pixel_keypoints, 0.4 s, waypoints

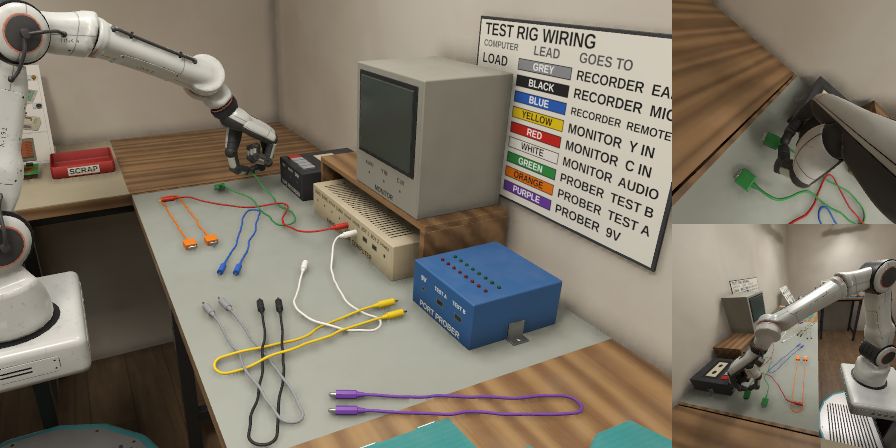R -222 -125 1485, -9 91 42, 83 -16 53, 0, tips 25 56 155, 27 78 157, 9 63 93, -14 60 83, -30 58 75. Base. Camera 519, 0 -92 -40

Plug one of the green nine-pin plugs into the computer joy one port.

R425358408423430419431429414t501504498i500497498m500500500r500500501l501500500 B500500500
